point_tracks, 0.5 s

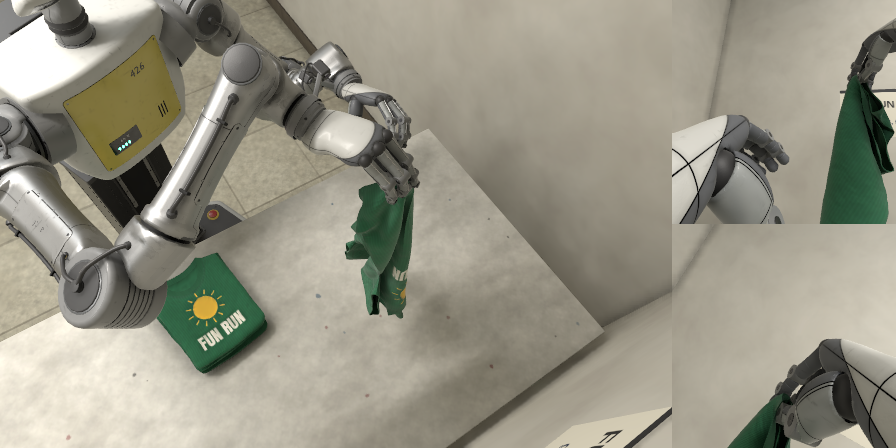R 91 -59 687, 61 61 51, 54 15 -83, 0, tips 20 55 130, 26 66 137, 5 57 135, -11 54 132. L 80 -154 959, 12 99 -2, -75 10 66, 73, tips 11 -7 134, 25 -96 136, 6 -96 135, -11 -96 131. Base. Camera 1165, 3 -46 -89
0: (349.2, 121.4, 0.626)
1: (394.4, 181.3, 0.695)
2: (403.5, 182.4, 0.678)
3: (0.020, 0.055, 0.130)
4: (0.026, 0.066, 0.137)
5: (0.005, 0.057, 0.135)
6: (-0.011, 0.054, 0.132)
10: (367.9, 86.4, 0.961)
11: (357.2, 150.5, 0.990)
12: (394.5, 140.8, 0.929)
13: (0.011, -0.007, 0.134)
14: (0.025, -0.096, 0.136)
15: (0.006, -0.096, 0.135)
16: (-0.011, -0.096, 0.131)
base: (0.000, 0.000, 0.000)

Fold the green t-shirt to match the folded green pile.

0: (366.7, 131.8, 0.622)
1: (402.8, 194.3, 0.696)
2: (411.5, 197.6, 0.679)
3: (0.023, 0.080, 0.114)
4: (0.020, 0.036, 0.123)
5: (0.006, 0.047, 0.129)
6: (-0.012, 0.054, 0.132)
10: (360.7, 99.9, 0.953)
11: (353.0, 163.6, 0.955)
12: (390.0, 151.5, 0.913)
13: (0.012, -0.008, 0.133)
14: (0.025, -0.092, 0.136)
15: (0.006, -0.092, 0.135)
16: (-0.011, -0.092, 0.131)
